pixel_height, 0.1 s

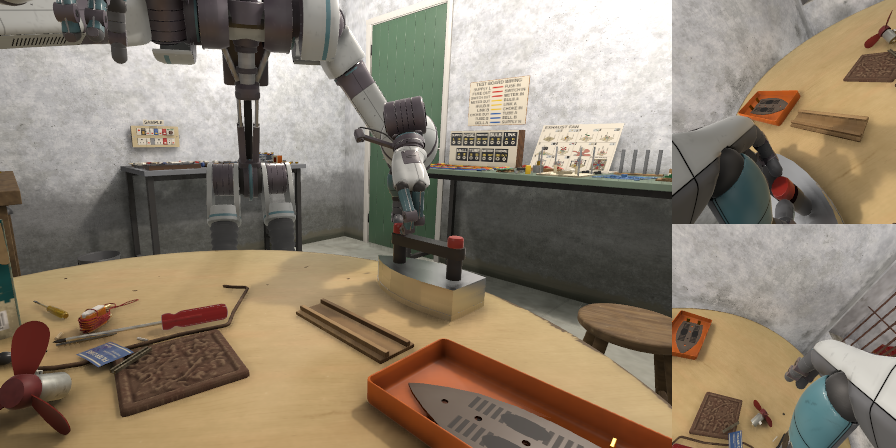R -309 -132 564, 0 100 0, 25 0 -97, 119, tips 21 -14 152, 30 130 154, 6 130 155. L 132 175 750, -2 100 1, -8 -1 100, 18, tips 24 -31 133, 25 -86 135, 8 -54 92. Base. Camera 291, 0 21 98, 100 0 0

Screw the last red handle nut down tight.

R103039422i500500500m500500500 L401231115500444498496t500496500i501505500m500500500 B500500500
